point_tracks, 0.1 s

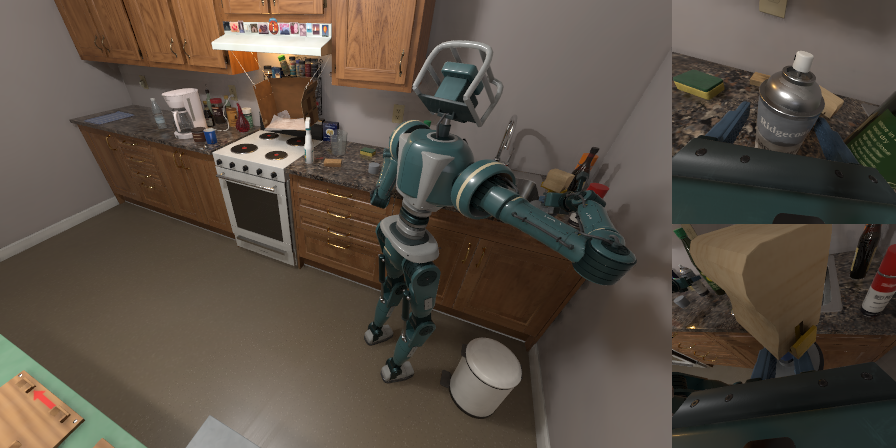R 784 -93 1042, 14 -15 98, 99 10 -13, 21. L 368 -440 1715, 35 -31 88, 93 23 -29, 90. Base. Camera 1698, 1 -81 -59
0: (567.5, 200.2, 0.924)
1: (539.9, 197.6, 1.044)
2: (551.7, 198.6, 1.039)
10: (391.6, 152.9, 1.609)
11: (404.1, 152.7, 1.698)
12: (386.2, 149.8, 1.731)
base: (0.000, 0.000, 0.000)

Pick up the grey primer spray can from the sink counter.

0: (567.4, 200.1, 0.924)
1: (542.9, 197.7, 1.043)
2: (548.7, 198.2, 1.040)
10: (392.0, 152.2, 1.619)
11: (404.4, 152.0, 1.709)
12: (386.6, 149.2, 1.741)
